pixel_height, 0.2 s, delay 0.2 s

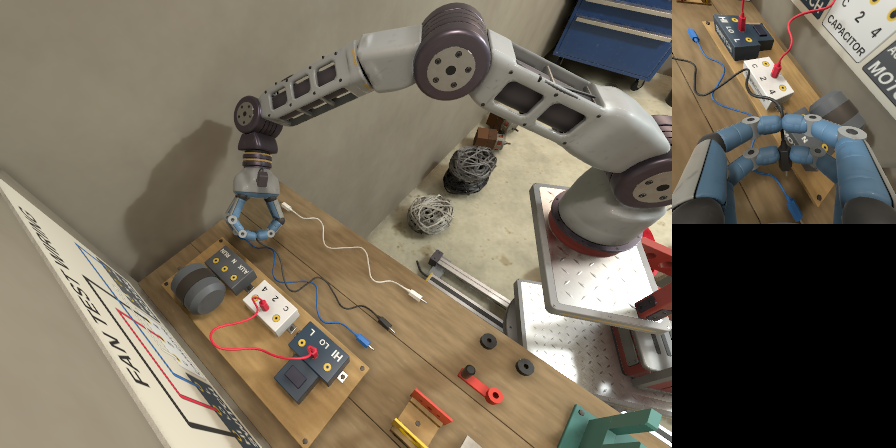R -200 558 378, -8 63 -77, -90 -38 -21, 0, tips 18 -8 131, 18 6 131, -18 13 129, -18 -12 129. Base. Camera 655, -4 80 60, 100 5 0

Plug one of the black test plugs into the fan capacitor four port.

R252248108469513485501t500508495i500488492m500490495r500509495 B500500500
